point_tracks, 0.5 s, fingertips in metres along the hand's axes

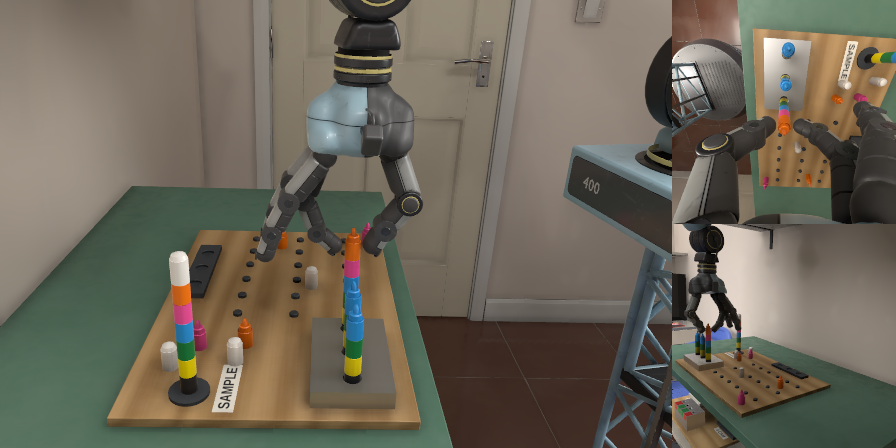R 20 15 661, -4 92 38, -100 -2 -4, 23, tips 0 -23 174, 30 98 175, 0 23 177, -30 98 175. Camera 425, 3 -92 -39
0: (358.3, 133.6, 0.615)
1: (371.1, 236.8, 0.662)
2: (334.2, 235.9, 0.660)
3 thumb: (0.000, -0.023, 0.174)
4 index: (0.030, 0.098, 0.175)
5 middle: (0.000, 0.023, 0.177)
6 ring: (-0.030, 0.098, 0.175)

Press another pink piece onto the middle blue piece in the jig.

0: (362.9, 110.3, 0.660)
1: (376.4, 208.3, 0.708)
2: (337.7, 207.6, 0.705)
3 thumb: (0.000, -0.026, 0.175)
4 index: (0.030, 0.124, 0.158)
5 middle: (0.000, 0.024, 0.178)
6 ring: (-0.030, 0.123, 0.158)
